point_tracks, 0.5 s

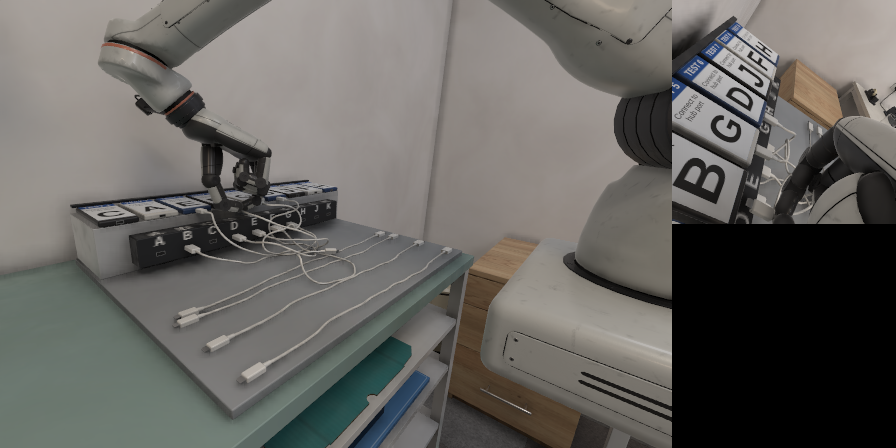R -181 -22 630, 5 96 26, 78 -20 59, 0, tips 24 58 156, 28 74 158, 9 64 89, -14 61 79, -32 60 72. Base. Camera 254, 5 -96 -27
0: (233.9, 148.4, 0.598)
1: (237.3, 212.4, 0.624)
2: (247.0, 210.5, 0.635)
3: (0.024, 0.058, 0.156)
4: (0.028, 0.074, 0.158)
5: (0.009, 0.064, 0.089)
6: (-0.014, 0.061, 0.079)
7: (-0.032, 0.060, 0.072)
base: (0.000, 0.000, 0.000)

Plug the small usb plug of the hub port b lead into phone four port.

0: (232.1, 147.4, 0.605)
1: (234.2, 211.0, 0.628)
2: (244.2, 209.4, 0.640)
3: (0.026, 0.069, 0.150)
4: (0.029, 0.064, 0.152)
5: (0.009, 0.064, 0.088)
6: (-0.015, 0.061, 0.079)
7: (-0.032, 0.060, 0.071)
